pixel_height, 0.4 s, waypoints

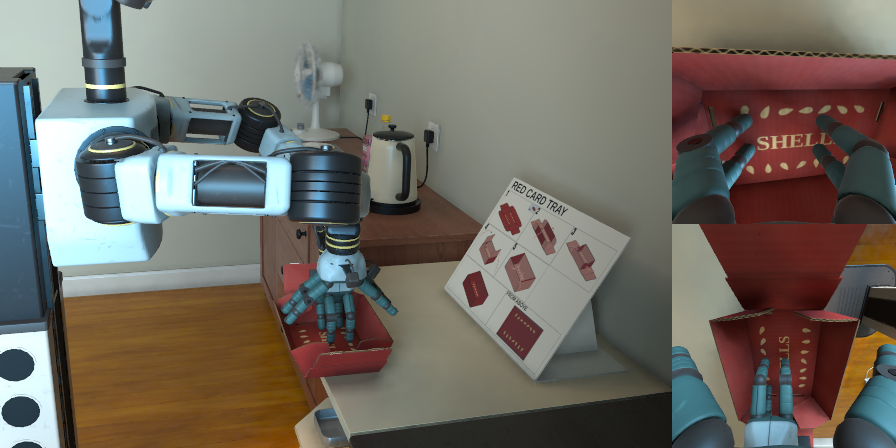R 20 559 1164, -1 100 7, -97 0 -22, 112, tips 18 -95 113, 19 93 114, -19 93 114, -19 -93 114. L 14 635 1264, 4 99 -14, 22 -14 -96, 66, tips 19 41 131, 19 -41 131, -19 -41 131, -19 41 131. Base. Camera 658, 1 31 95, 100 -3 0

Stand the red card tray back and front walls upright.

R345334059498500508500t500500500i500501499m500501499r500498498 L334331016497500500502t500500500i500499501m500500502r500500500 B500500500
